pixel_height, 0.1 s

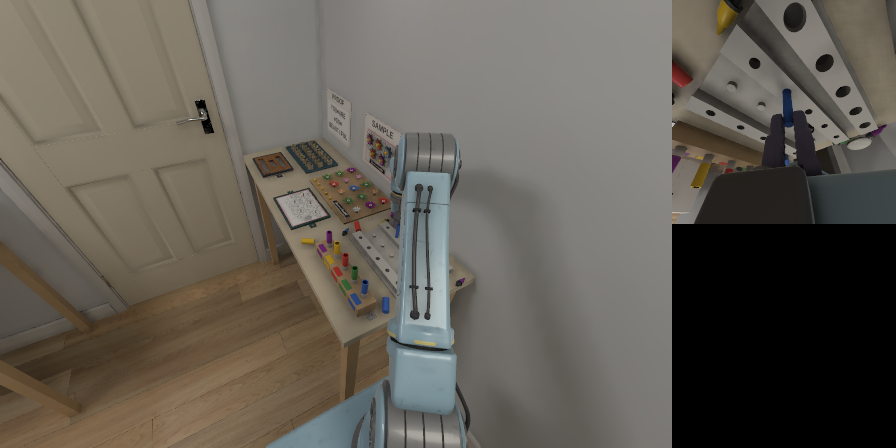R 198 608 684, 0 99 -13, 100 0 -6, 10. Camera 664, 0 66 75, 100 0 0

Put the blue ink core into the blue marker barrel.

R397222060500500500497
